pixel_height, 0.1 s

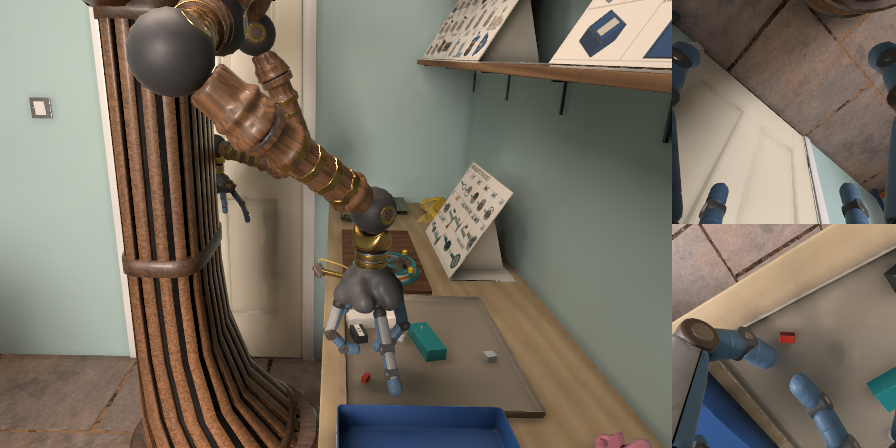R 70 538 860, 0 100 -1, 96 1 28, 25, tips 0 -22 163, 146 0 157, 0 22 163, -144 0 159. L -441 610 1896, 0 100 0, -1 0 -100, 195, tips 0 110 179, 110 0 179, 0 -110 179, -110 0 179. Base. Camera 611, 1 31 95, 100 -2 0

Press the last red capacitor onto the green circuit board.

R365351070501471500501t500500500i499500500m500500500r498500498 L218217001 B500500500
